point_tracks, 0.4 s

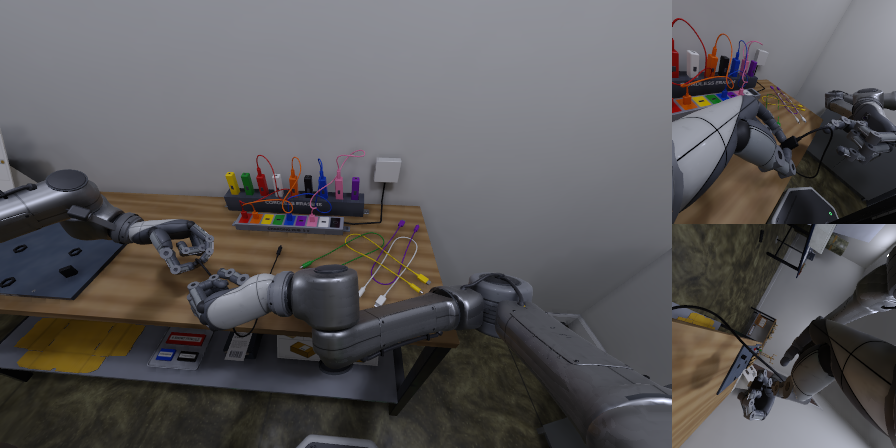R -222 105 437, -70 -30 64, -69 49 -53, 15, tips 15 29 134, 17 73 135, 7 47 80, -11 43 71. L -285 86 507, 62 78 -11, -70 48 -54, 3, tips 18 -38 122, 18 -65 123, 7 -48 68, -11 -47 60. Base. Head 4 42. Camera 556, 0 -74 -67
0: (241.5, 319.1, 0.359)
1: (220.1, 275.8, 0.446)
2: (201.0, 287.9, 0.427)
3: (0.015, 0.029, 0.134)
4: (0.017, 0.073, 0.135)
5: (0.007, 0.047, 0.080)
6: (-0.011, 0.043, 0.071)
10: (165.9, 219.4, 0.520)
11: (191.9, 267.4, 0.501)
12: (202.8, 261.2, 0.513)
13: (0.018, -0.038, 0.122)
14: (0.018, -0.065, 0.123)
15: (0.007, -0.048, 0.068)
16: (-0.011, -0.047, 0.060)
base: (0.000, 0.000, 0.000)
head: (0.074, 0.737)

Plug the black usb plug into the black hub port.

0: (225.7, 299.3, 0.396)
1: (208.8, 262.9, 0.482)
2: (190.7, 273.6, 0.464)
3: (0.015, 0.028, 0.134)
4: (0.016, 0.074, 0.135)
6: (-0.011, 0.043, 0.072)
10: (165.9, 219.4, 0.521)
11: (192.4, 267.0, 0.502)
12: (202.0, 261.5, 0.512)
13: (0.018, -0.052, 0.117)
14: (0.021, -0.052, 0.117)
head: (0.073, 0.737)
